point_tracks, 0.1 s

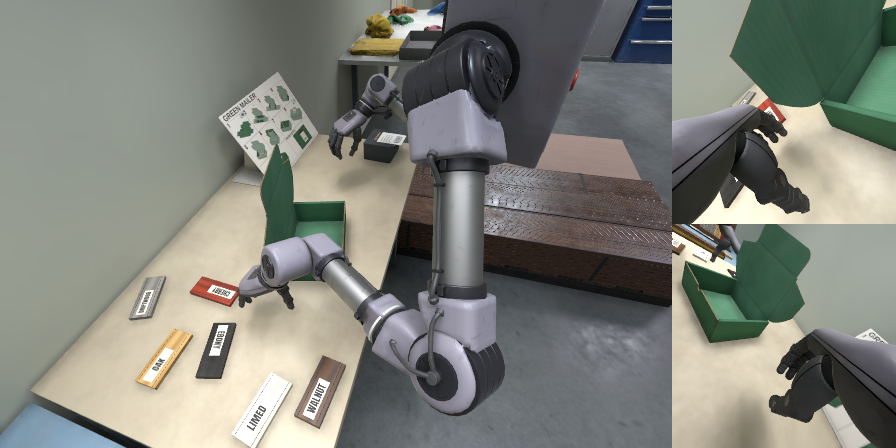R 32 -235 1094, -8 77 63, -88 24 -41, 31, tips 14 24 124, 23 70 125, 5 70 125, -13 71 121, -33 70 110. L -149 173 773, 13 72 68, 87 24 -43, 85, tips 15 3 125, 25 -97 126, 5 -97 125, -15 -97 122, -38 -94 107. Base. Camera 714, -7 -72 -68
0: (348.5, 117.6, 1.018)
1: (351.2, 151.5, 1.104)
2: (337.9, 153.8, 1.083)
3: (0.014, 0.024, 0.124)
4: (0.023, 0.070, 0.125)
5: (0.005, 0.070, 0.125)
6: (-0.013, 0.071, 0.121)
7: (-0.033, 0.070, 0.110)
10: (256.9, 263.5, 0.692)
11: (289.8, 303.8, 0.751)
12: (254.9, 288.8, 0.796)
13: (0.015, 0.003, 0.125)
14: (0.025, -0.097, 0.126)
15: (0.005, -0.097, 0.125)
16: (-0.015, -0.097, 0.122)
17: (-0.038, -0.094, 0.107)
base: (0.000, 0.000, 0.000)

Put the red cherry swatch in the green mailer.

0: (348.7, 117.6, 1.019)
1: (351.4, 151.5, 1.104)
2: (338.2, 153.8, 1.084)
4: (0.022, 0.070, 0.125)
6: (-0.013, 0.070, 0.121)
10: (241.9, 256.9, 0.705)
11: (271.1, 303.7, 0.748)
12: (244.1, 283.5, 0.809)
17: (-0.038, -0.096, 0.106)
